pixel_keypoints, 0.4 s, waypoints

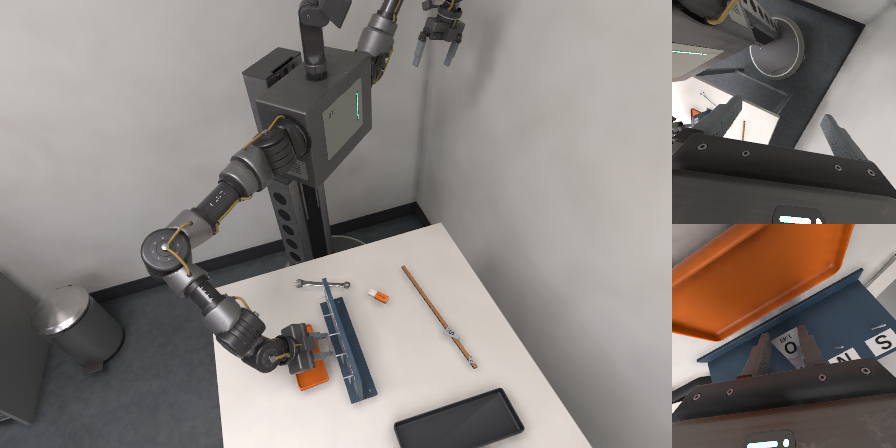R -28 319 1041, 68 14 72, -26 -87 42, 37. L 295 -498 1215, -18 71 68, 89 -17 41, 110. Base. Camera 1029, -8 -67 -74

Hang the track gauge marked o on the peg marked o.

R459683504495691506491663502 L609196500
